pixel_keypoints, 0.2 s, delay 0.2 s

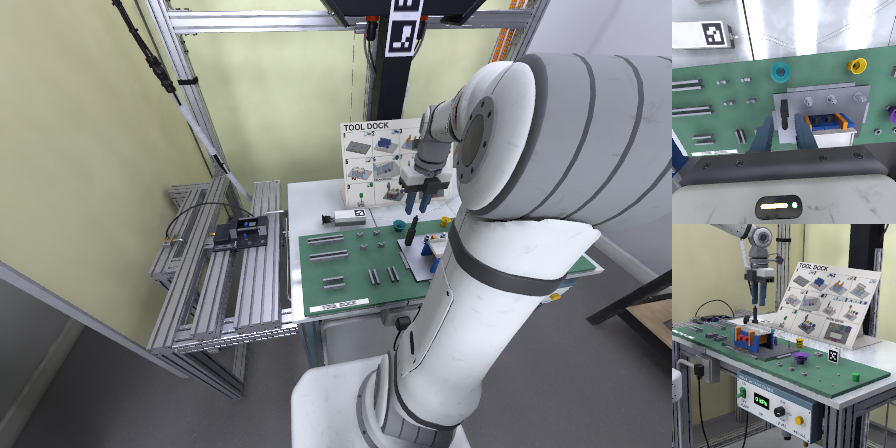R 218 -42 630, 1 73 68, 99 -11 11, 30. Camera 562, 0 -72 -69

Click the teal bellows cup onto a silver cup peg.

R574438647554489629578485632
